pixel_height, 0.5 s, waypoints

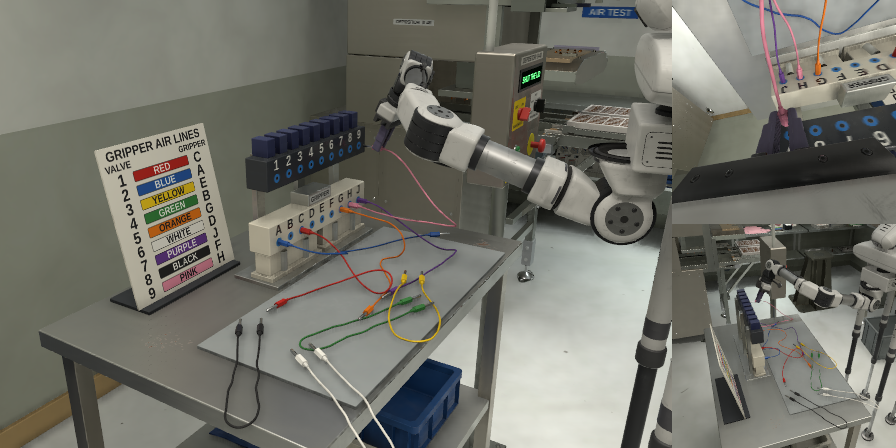R 111 392 1602, -35 90 24, -54 1 -84, 12. Base. Camera 652, 0 35 93, 100 0 0

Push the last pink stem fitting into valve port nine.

R378144258500500501488 B500500500
